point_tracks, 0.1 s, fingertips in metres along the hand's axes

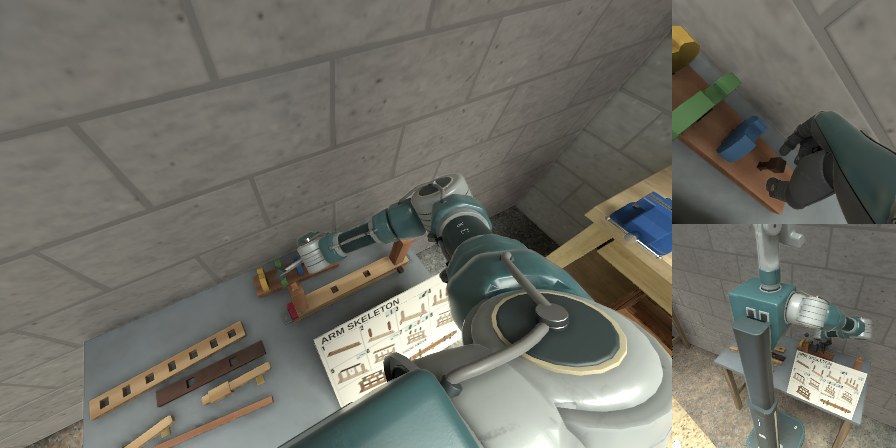R -70 107 882, 22 50 84, -47 -70 54, 19, tips 15 23 125, 15 70 126, 6 44 74, -10 41 66, -21 39 59. Base. Head -27 56. Camera 866, 0 -56 -83
0: (301.7, 239.4, 0.781)
1: (316.1, 260.5, 0.871)
2: (311.0, 251.4, 0.892)
3 thumb: (0.015, 0.023, 0.125)
4 index: (0.015, 0.070, 0.126)
5 middle: (0.006, 0.044, 0.074)
6 ring: (-0.010, 0.041, 0.066)
7 little: (-0.021, 0.039, 0.059)
base: (0.000, 0.000, 0.000)
head: (-0.470, 0.977)

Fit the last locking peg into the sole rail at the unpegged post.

0: (301.9, 239.9, 0.783)
1: (316.2, 260.8, 0.873)
2: (311.2, 251.8, 0.894)
3 thumb: (0.016, 0.023, 0.125)
4 index: (0.015, 0.071, 0.126)
7 little: (-0.022, 0.039, 0.059)
